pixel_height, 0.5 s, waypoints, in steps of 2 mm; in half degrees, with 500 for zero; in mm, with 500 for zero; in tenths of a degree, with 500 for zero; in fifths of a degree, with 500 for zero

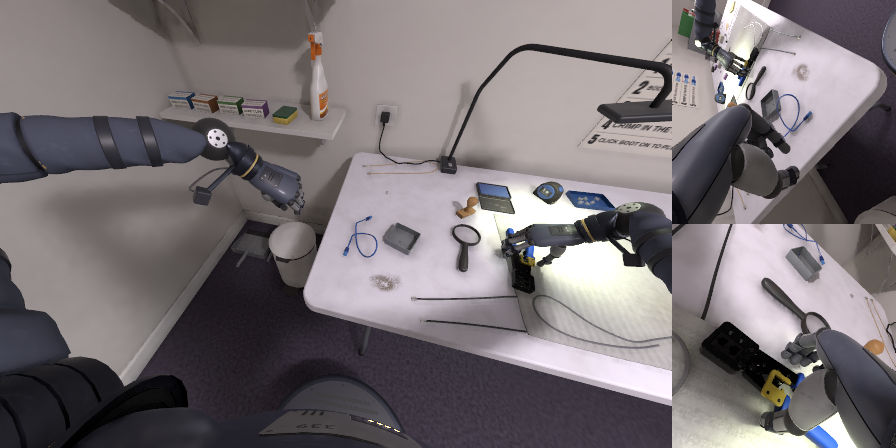R 542 550 350, 0 100 0, -93 0 36, 72, tips 15 5 124, 21 91 126, 4 92 126, -12 96 122, -27 88 109. L -116 399 400, 7 94 34, -93 -6 35, 8, tips 15 -30 124, 15 -64 126, 7 -44 74, -10 -40 66, -21 -39 59. Base. Head 9 49. Camera 1313, 0 75 66, 100 0 0

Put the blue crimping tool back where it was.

R523258381500500500501t500498500i500499500m499499500r499495500l500504499 L289208457500500500499t500500500i500501500m500500500r500500500l501500499 E500500
